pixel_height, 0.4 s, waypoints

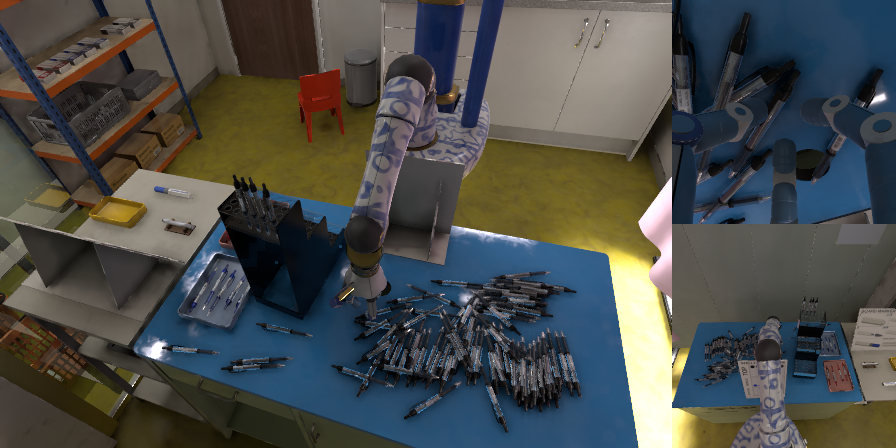R 11 810 484, -1 100 -1, -24 1 97, 27, tips 0 -22 146, 19 11 147, -18 11 146. Base. Camera 858, -5 73 68, 100 7 0

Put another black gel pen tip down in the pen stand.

R368308018t500500500i500500500m500500500 B500500500
